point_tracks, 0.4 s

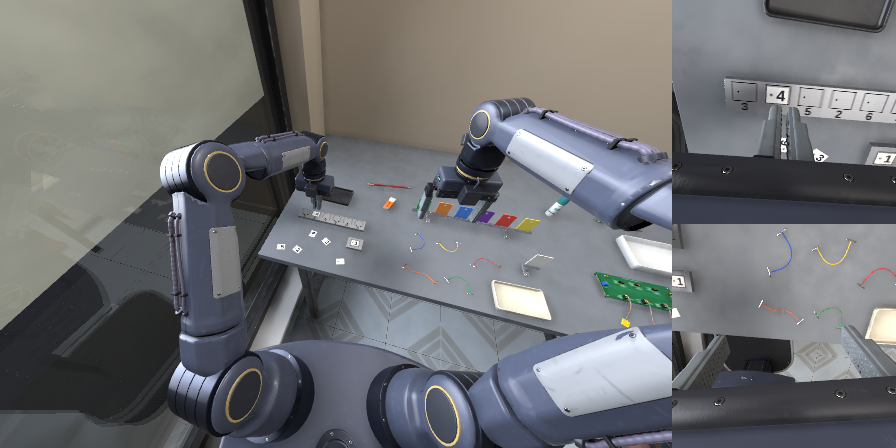R 263 -22 540, 0 63 78, 100 8 -6, 110. L -64 -64 778, 0 63 77, 96 22 -18, 5. Camera 1428, 0 -63 -78
0: (470.0, 173.2, 0.446)
1: (418.6, 211.8, 0.544)
2: (475.2, 215.8, 0.536)
10: (313.5, 176.3, 0.685)
11: (319.5, 205.0, 0.775)
12: (312.6, 203.5, 0.780)

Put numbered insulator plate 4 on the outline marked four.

0: (470.1, 173.2, 0.446)
1: (418.7, 211.8, 0.544)
2: (475.3, 215.8, 0.536)
10: (311.4, 175.9, 0.690)
11: (318.0, 204.4, 0.781)
12: (310.4, 202.7, 0.786)
